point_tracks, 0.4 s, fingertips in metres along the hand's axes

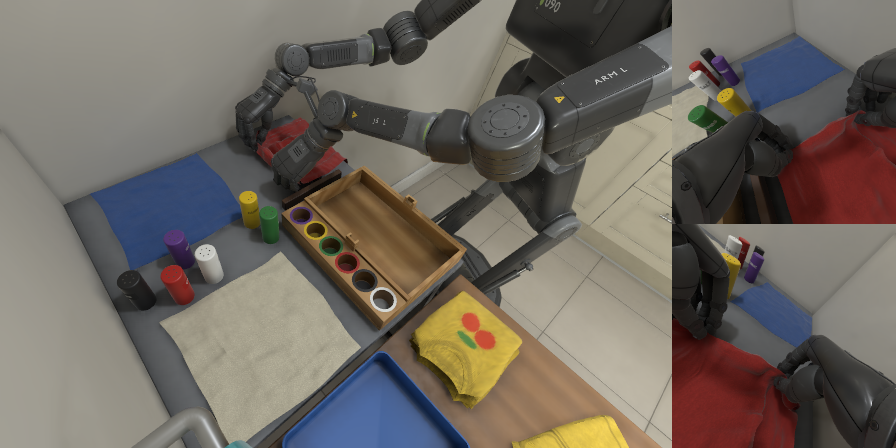R -206 -203 879, -17 72 67, -74 35 -58, 0, tips 17 40 124, 23 51 126, 8 50 126, -13 47 122, -27 49 109. L -115 -117 820, -16 31 94, 81 -50 31, 0, tips 17 -45 123, 22 -57 126, 4 -51 124, -12 -48 122, -28 -50 109. Base. Camera 608, 8 -62 -78
0: (255.3, 97.8, 0.799)
1: (257.8, 142.4, 0.885)
2: (250.9, 144.1, 0.873)
3 thumb: (0.017, 0.040, 0.124)
4 index: (0.023, 0.051, 0.126)
5 middle: (0.008, 0.050, 0.126)
6 ring: (-0.013, 0.047, 0.122)
7 little: (-0.027, 0.049, 0.109)
10: (288.7, 147.9, 0.707)
11: (290.3, 171.7, 0.823)
12: (283.1, 175.6, 0.817)
13 thumb: (0.017, -0.045, 0.123)
14 index: (0.022, -0.057, 0.126)
15 middle: (0.004, -0.051, 0.124)
16 ring: (-0.012, -0.048, 0.122)
17 little: (-0.028, -0.050, 0.109)
base: (0.000, 0.000, 0.000)

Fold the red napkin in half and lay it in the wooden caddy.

0: (244.6, 101.9, 0.786)
1: (248.0, 146.7, 0.872)
2: (240.9, 148.5, 0.860)
3 thumb: (0.020, 0.072, 0.107)
4 index: (0.020, 0.032, 0.116)
5 middle: (0.005, 0.039, 0.120)
10: (276.8, 153.5, 0.695)
11: (280.0, 176.9, 0.811)
12: (272.6, 180.8, 0.805)
13 thumb: (0.017, -0.055, 0.119)
14 index: (0.021, -0.047, 0.123)
15 middle: (0.004, -0.050, 0.124)
